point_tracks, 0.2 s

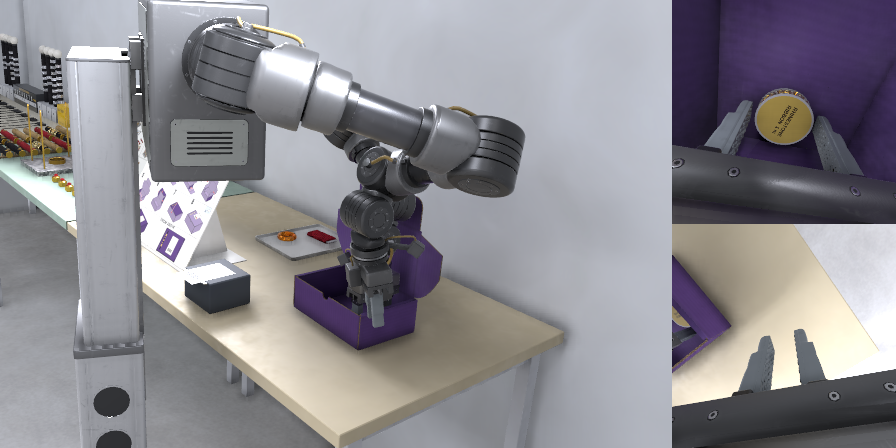R 74 171 1295, 10 91 41, 23 38 -90, 24. L 75 222 1524, -6 94 32, 79 -15 59, 67. Base. Camera 716, 6 -94 -32
0: (369.5, 257.7, 1.246)
1: (371.2, 309.0, 1.314)
2: (377.8, 320.5, 1.275)
10: (373.7, 273.7, 1.486)
11: (384.1, 319.4, 1.550)
12: (353.9, 328.6, 1.499)
base: (0.000, 0.000, 0.000)

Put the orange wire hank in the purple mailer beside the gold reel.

0: (369.5, 257.7, 1.246)
1: (371.1, 309.1, 1.314)
2: (377.8, 320.6, 1.275)
10: (375.2, 256.4, 1.473)
11: (385.7, 303.2, 1.537)
12: (355.3, 312.0, 1.486)
